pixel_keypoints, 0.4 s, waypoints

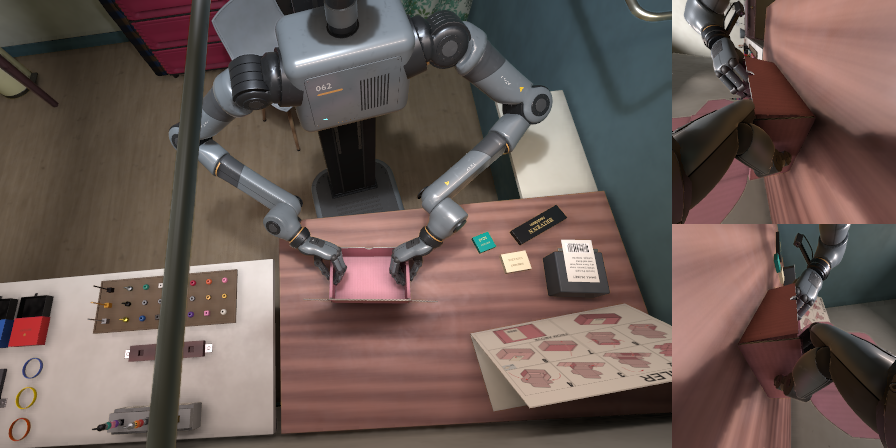R -8 146 1031, 22 89 40, 94 -8 -32, 4, tips 16 34 122, 24 54 123, 6 57 124, -14 60 122. L 200 148 1028, 7 88 46, 99 -3 -10, 4, tips 12 -36 122, 24 -55 124, 6 -57 124, -13 -57 120. Base. Camera 1858, -10 -34 -94

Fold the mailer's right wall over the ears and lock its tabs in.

R488523514494576512499576515t505524490i499493497m500493497r501491496 L569522503571575502565576502t500478491i499517492m500504499r500502499 B500500500
